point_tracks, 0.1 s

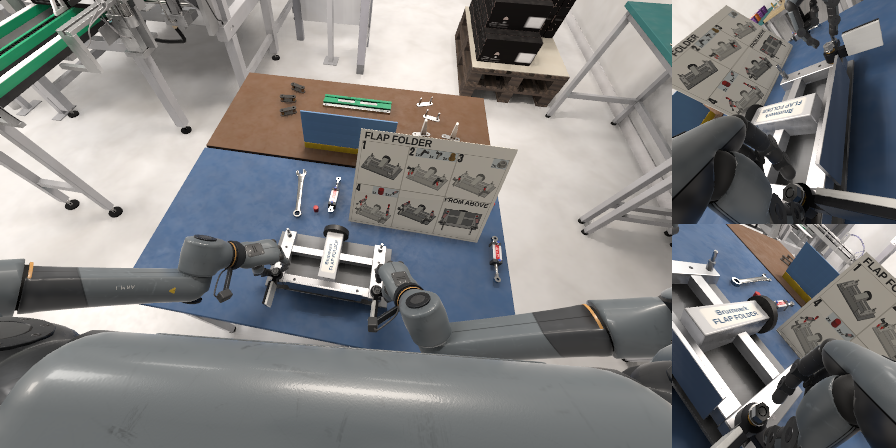R 124 161 687, 0 45 89, -15 -88 45, 11, tips 17 27 124, 25 66 125, 6 44 75, -13 40 67. L -165 122 724, 5 49 87, -88 44 -20, 11, tips 16 -27 123, 25 -66 124, 6 -44 75, -13 -40 66. Base. Head 4 60. Camera 778, 0 -50 -87
0: (391.8, 271.9, 0.580)
1: (384.5, 291.5, 0.680)
2: (381.7, 279.5, 0.694)
3: (0.017, 0.027, 0.124)
4: (0.025, 0.066, 0.125)
5: (0.006, 0.044, 0.075)
6: (-0.013, 0.040, 0.067)
10: (261.5, 250.4, 0.620)
11: (268.8, 270.7, 0.721)
12: (279.4, 265.2, 0.727)
13: (0.016, -0.027, 0.123)
14: (0.025, -0.066, 0.124)
15: (0.006, -0.044, 0.075)
16: (-0.013, -0.040, 0.066)
base: (0.000, 0.000, 0.000)
head: (0.069, 1.048)

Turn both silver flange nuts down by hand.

0: (391.8, 272.1, 0.580)
1: (384.5, 291.6, 0.680)
2: (381.7, 279.6, 0.694)
3: (0.017, 0.026, 0.124)
4: (0.025, 0.065, 0.125)
5: (0.006, 0.044, 0.074)
10: (261.5, 252.0, 0.618)
11: (269.5, 272.3, 0.719)
12: (278.5, 264.8, 0.728)
14: (0.025, -0.065, 0.124)
16: (-0.013, -0.040, 0.067)
